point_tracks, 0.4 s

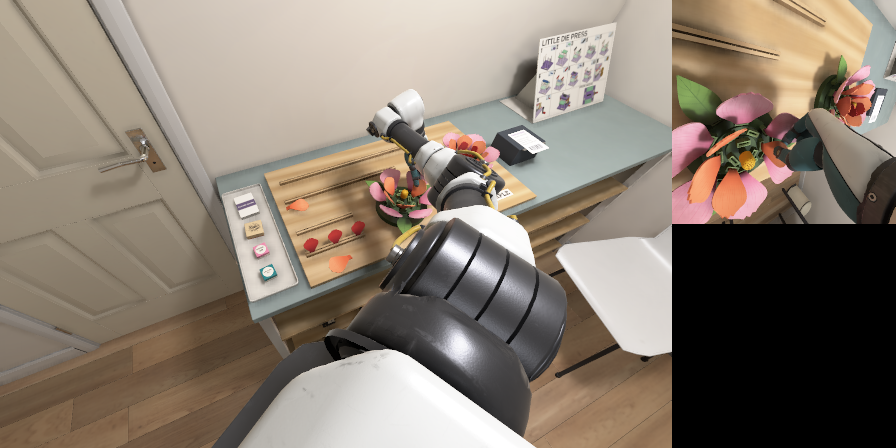R 243 -124 839, 19 96 18, 42 -25 87, 0, tips 20 45 123, 16 58 125, 7 45 63, -10 43 57, -22 41 52. Base. Head -53 53. Camera 691, 0 -60 -80
0: (411.4, 140.0, 0.818)
1: (416.6, 181.6, 0.831)
2: (417.7, 180.8, 0.848)
3: (0.020, 0.045, 0.123)
4: (0.016, 0.058, 0.125)
5: (0.007, 0.045, 0.063)
6: (-0.010, 0.043, 0.057)
7: (-0.022, 0.041, 0.052)
base: (0.000, 0.000, 0.000)
head: (-0.926, 0.919)

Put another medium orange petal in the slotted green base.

0: (411.6, 140.1, 0.820)
1: (416.7, 181.6, 0.833)
2: (417.8, 180.8, 0.850)
3: (0.020, 0.043, 0.123)
4: (0.016, 0.060, 0.125)
6: (-0.011, 0.042, 0.057)
7: (-0.021, 0.041, 0.052)
